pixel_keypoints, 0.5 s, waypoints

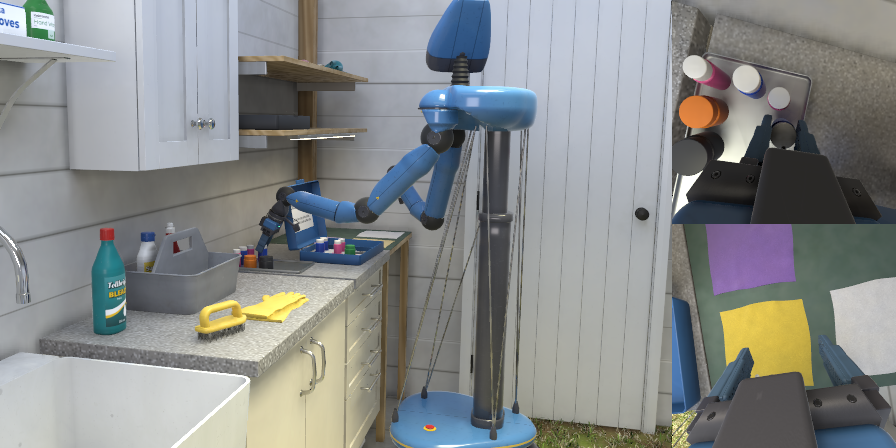R 169 -31 3328, -43 87 23, 26 -13 96, 94. L -285 91 2791, -43 88 21, 22 -13 97, 34. Base. Camera 538, 1 -99 -14

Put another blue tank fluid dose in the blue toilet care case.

L471475485459515484456518487 B500500500
